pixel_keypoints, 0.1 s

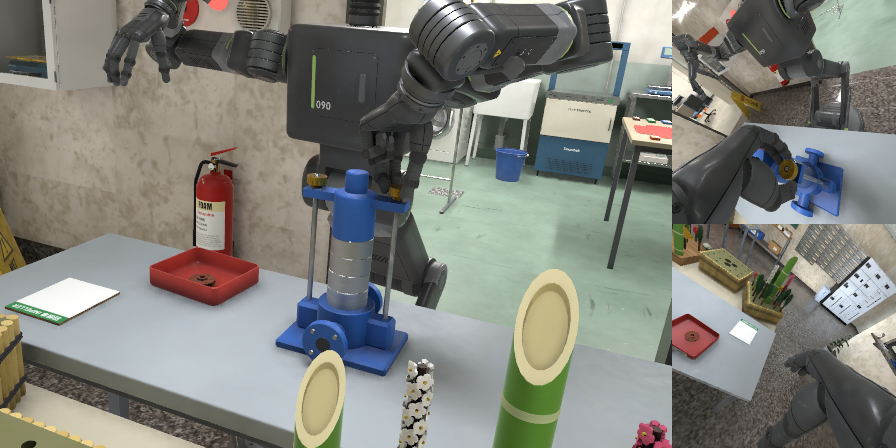R -386 -294 1218, -7 95 31, -50 24 -83, 96, tips 15 -12 123, 21 106 124, 4 106 125, -13 107 122, -28 104 102. L 84 -50 807, -7 95 31, 39 31 -87, 29, tips 14 -26 124, 24 -70 125, 6 -70 126, -10 -43 56, -22 -42 51. Base. Camera 455, 7 -95 -31

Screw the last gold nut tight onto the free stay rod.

R308188500t500500500 L571306500579447508545435493t501502500i500500500m500500500r500501504l500501504 B500500500
